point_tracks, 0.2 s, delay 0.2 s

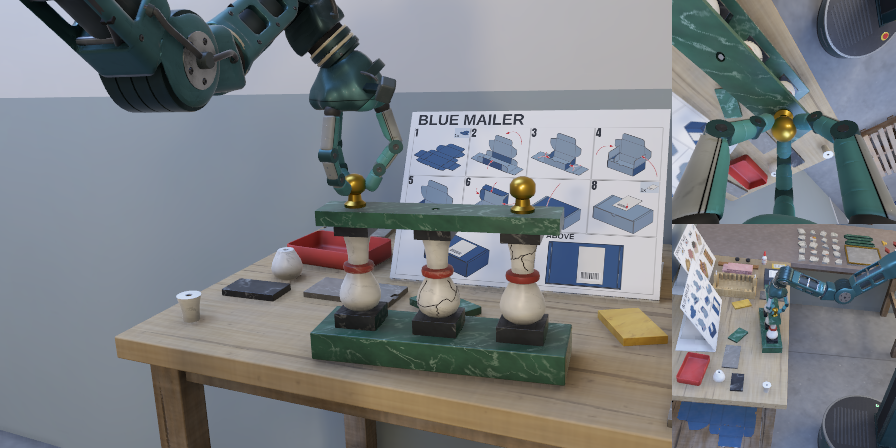R 22 -54 973, 5 97 25, -100 4 7, 25, tips 0 -22 151, 18 11 151, -17 10 151. Base. Camera 428, -6 -97 -25
0: (347.8, 84.7, 0.943)
1: (370.1, 179.5, 0.972)
2: (334.6, 180.9, 0.975)
3: (0.000, -0.022, 0.151)
4: (0.018, 0.011, 0.151)
5: (-0.017, 0.010, 0.151)
base: (0.000, 0.000, 0.000)

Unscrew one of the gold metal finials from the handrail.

0: (347.8, 84.0, 0.942)
1: (361.2, 177.3, 0.983)
2: (344.7, 181.7, 0.963)
3: (0.000, -0.017, 0.149)
4: (0.011, 0.007, 0.148)
5: (-0.011, 0.006, 0.148)
